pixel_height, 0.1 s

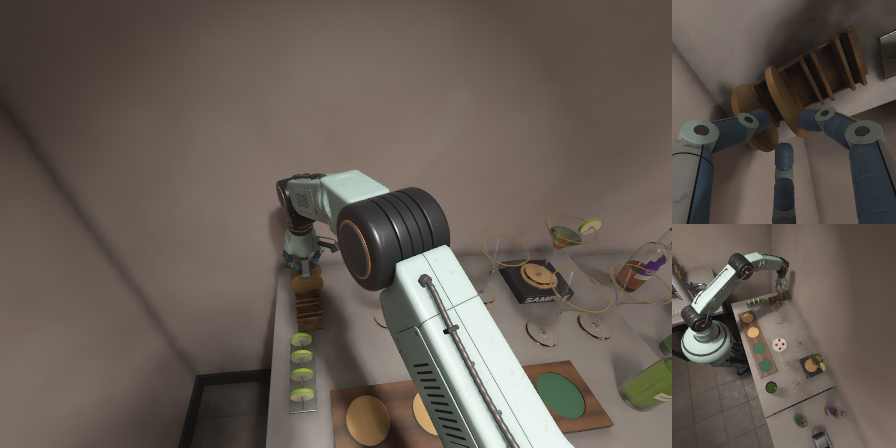R -83 637 539, 0 100 0, -77 0 -64, 30, tips 0 -23 146, 20 11 147, -20 12 146. Base. Camera 751, 0 66 75, 100 0 0

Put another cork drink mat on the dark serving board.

R305272097500500500499i500500499m500500500
